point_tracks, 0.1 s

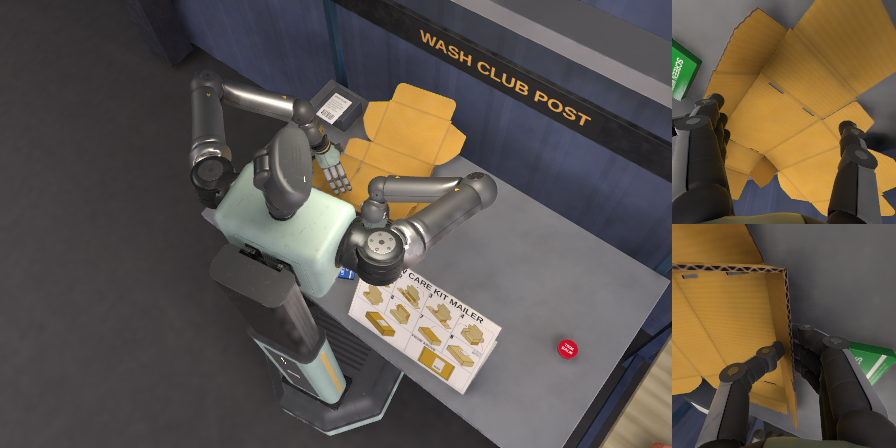R 143 -19 2024, 14 9 99, -42 91 -2, 0, tips 0 -7 144, 23 6 146, 0 8 146, -23 9 146. L 13 -179 2057, 38 43 82, -11 -86 50, 126, tips 0 76 145, 23 -74 147, 0 -74 147, -23 -74 146. Base. Camera 1864, -11 -44 -89
0: (375.8, 213.4, 1.905)
1: (379.8, 214.3, 2.024)
2: (377.2, 219.8, 2.024)
3: (0.000, -0.007, 0.144)
4: (0.023, 0.006, 0.146)
5: (0.000, 0.008, 0.146)
6: (-0.023, 0.009, 0.146)
10: (324.9, 150.6, 1.958)
11: (336.4, 151.9, 2.093)
12: (341.5, 187.7, 2.020)
13: (0.000, 0.076, 0.145)
14: (0.023, -0.074, 0.147)
15: (0.000, -0.074, 0.147)
16: (-0.023, -0.074, 0.146)
base: (0.000, 0.000, 0.000)

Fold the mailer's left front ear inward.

0: (375.8, 213.3, 1.907)
1: (379.9, 214.4, 2.025)
2: (377.3, 219.9, 2.025)
3: (0.000, 0.022, 0.126)
4: (0.023, -0.008, 0.139)
5: (0.000, -0.008, 0.138)
6: (-0.023, -0.008, 0.139)
10: (313.7, 153.9, 1.963)
11: (333.1, 153.6, 2.088)
12: (327.8, 191.5, 2.028)
13: (0.000, 0.075, 0.145)
16: (-0.023, -0.074, 0.147)
